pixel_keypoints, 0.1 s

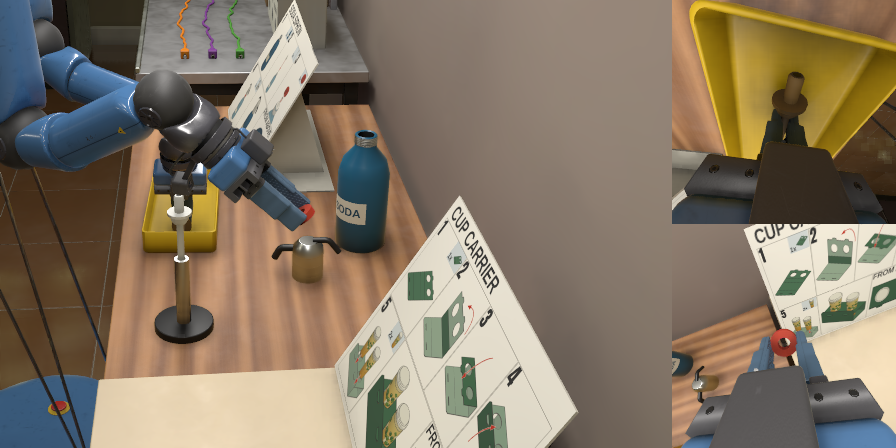R -54 -17 1257, 73 62 27, -9 48 -87, 32. L -292 -13 1806, -6 76 64, -100 0 -9, 9. Base. Camera 894, 4 -87 -48

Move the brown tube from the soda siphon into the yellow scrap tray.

R390392500461467498456492502 L344413500336488500359488500 B500500500
